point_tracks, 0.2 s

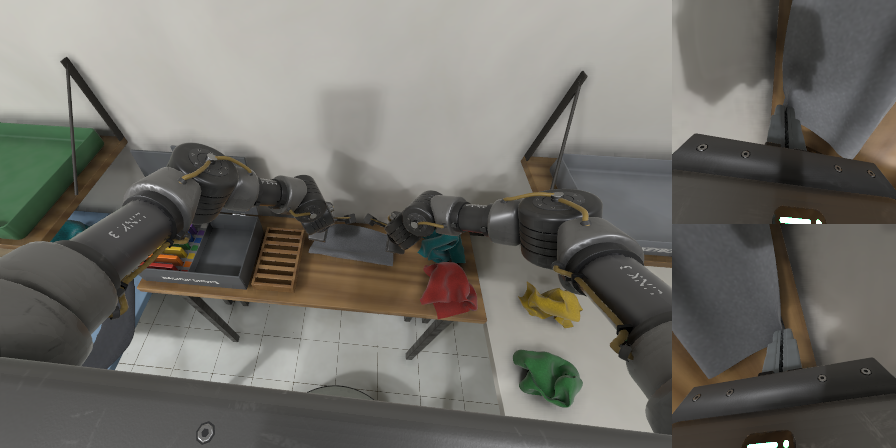R 173 34 894, 5 10 99, 18 -98 9, 2. L -38 3 917, 5 10 99, -19 98 -9, 2. Base. Head 6 54. Camera 780, 0 -58 -81
0: (397.9, 231.4, 0.775)
1: (390.9, 237.7, 0.893)
2: (392.0, 230.7, 0.895)
10: (318.8, 219.6, 0.797)
11: (322.2, 227.3, 0.916)
12: (323.5, 220.5, 0.918)
base: (0.000, 0.000, 0.000)
head: (0.100, 0.951)

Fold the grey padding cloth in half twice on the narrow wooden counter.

0: (397.9, 231.1, 0.780)
1: (390.9, 237.3, 0.898)
2: (392.0, 230.5, 0.900)
10: (318.8, 219.7, 0.801)
11: (322.3, 227.0, 0.920)
12: (323.5, 220.8, 0.921)
